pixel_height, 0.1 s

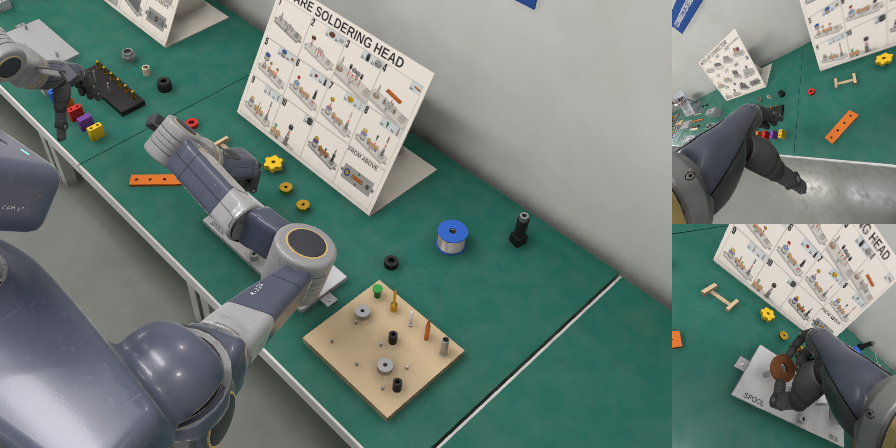R -192 1023 993, -2 100 1, 74 1 68, 24, tips 17 20 106, 17 73 108, 6 45 63, -10 43 56, -22 42 51. L -473 903 1082, 0 100 0, -31 0 -95, 96, tips 15 12 123, 21 -106 124, 4 -106 125, -13 -107 122, -28 -104 102. Base. Camera 1097, 0 74 67, 100 0 0

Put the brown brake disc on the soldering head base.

R234195069500500500485t500505498i501494498m500500500r500500500l501499500 L078113193500500500500 B500500500
